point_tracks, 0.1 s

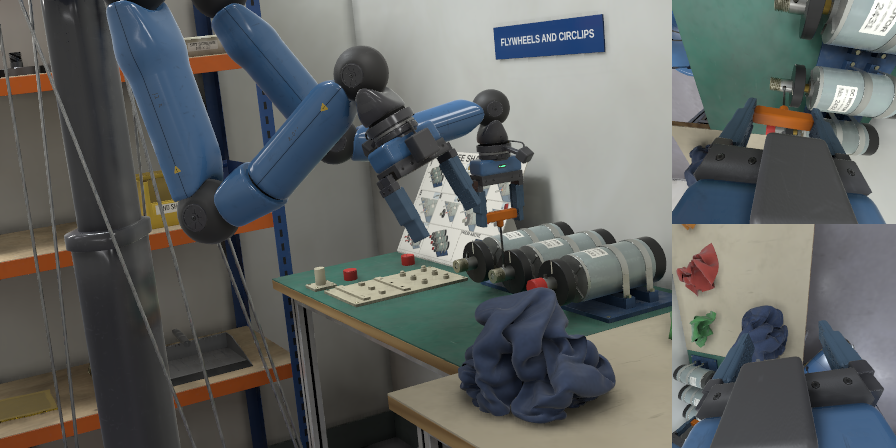R 147 -12 1257, 51 86 -1, -73 42 -53, 94. L 334 -13 1891, 11 98 17, 92 -17 35, 75. Camera 562, -11 -98 -18
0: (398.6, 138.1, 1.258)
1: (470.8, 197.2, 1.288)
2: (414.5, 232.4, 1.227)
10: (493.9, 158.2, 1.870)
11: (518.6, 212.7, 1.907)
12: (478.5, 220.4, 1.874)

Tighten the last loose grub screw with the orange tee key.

0: (398.5, 138.2, 1.258)
1: (470.7, 197.2, 1.288)
2: (414.4, 232.5, 1.227)
10: (494.5, 157.4, 1.869)
11: (515.7, 212.3, 1.908)
12: (481.6, 219.2, 1.872)
